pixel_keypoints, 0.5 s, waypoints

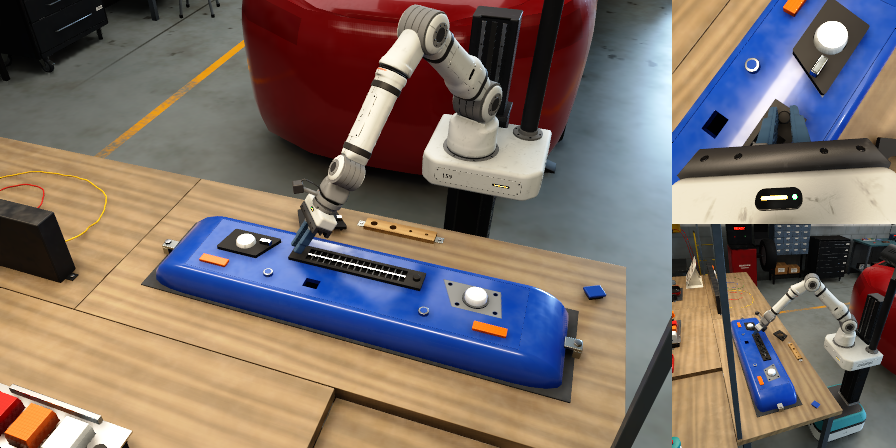R -93 52 1482, -53 76 37, -30 -58 76, 16. Base. Camera 1060, -2 -79 -62

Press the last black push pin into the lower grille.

R486481505463542508461532503 B500500500
